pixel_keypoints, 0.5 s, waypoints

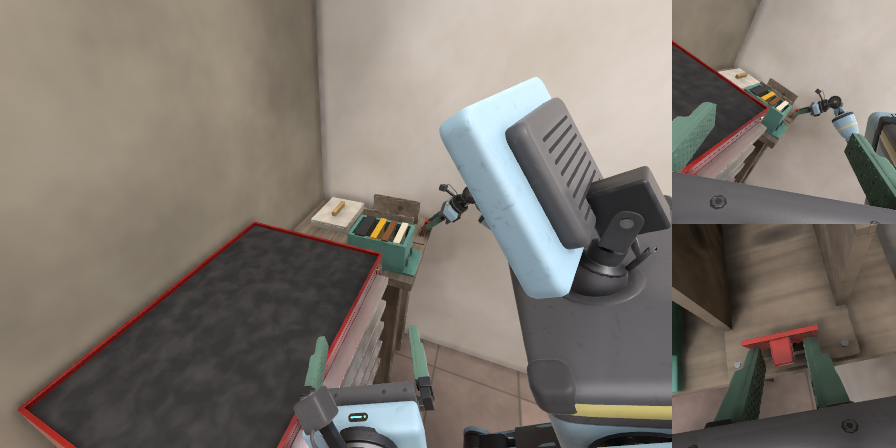R 375 -3 1228, -58 51 63, 41 -49 77, 34. L 39 153 394, 11 -47 87, 95 -20 -23, 110. Base. Camera 1523, -2 -84 -53

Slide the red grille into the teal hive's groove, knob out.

R617475502592500513592497492
